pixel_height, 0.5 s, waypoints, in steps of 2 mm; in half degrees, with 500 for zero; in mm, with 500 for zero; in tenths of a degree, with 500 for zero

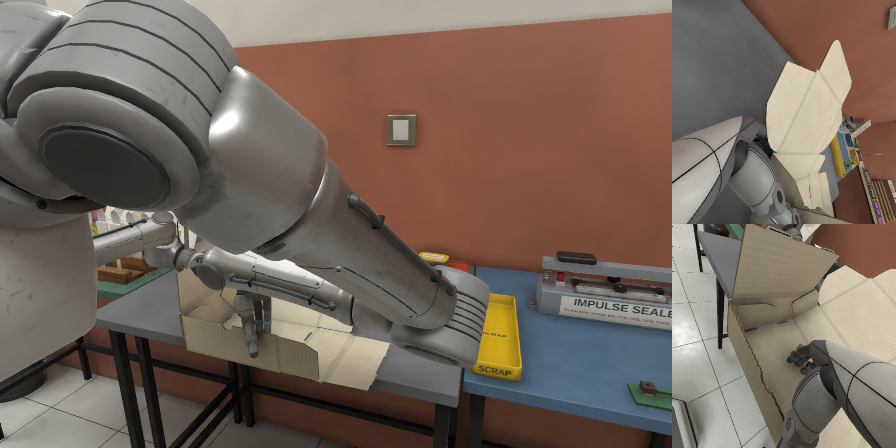R -170 435 691, 4 96 -27, -13 27 95, 104, tips 7 -25 126, 25 124 127, 6 128 125, -11 120 127. L -233 393 897, 70 5 -71, -58 -54 -61, 102, tips 9 9 133, 25 -108 136, 6 -111 135, -11 -111 131. Base. Camera 1265, -1 28 96, 100 2 0

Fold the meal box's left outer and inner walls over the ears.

R252345412495500500500t500499500i500500500m501498501r500500500 L237279440503504492480t501482502i500507501m500507500r500508500 B500500500
